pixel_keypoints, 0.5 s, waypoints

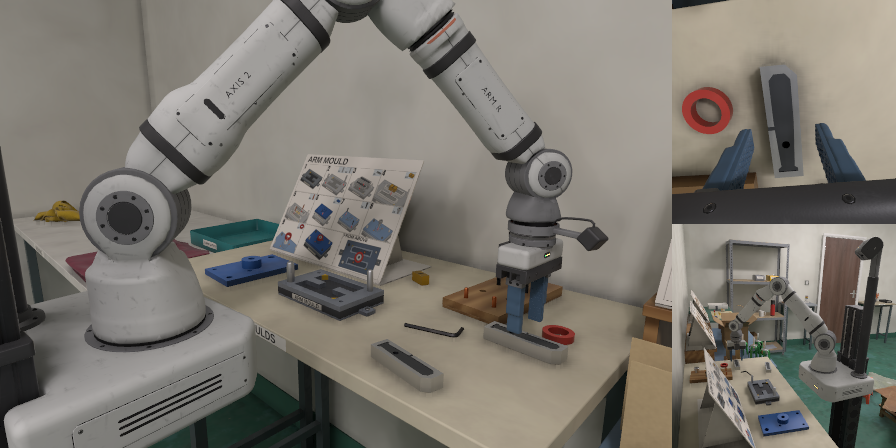R 292 145 694, 1 98 21, -77 14 -63, 54. Camera 344, -2 -98 -21

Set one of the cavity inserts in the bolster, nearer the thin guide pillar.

R691551508696652503675670513
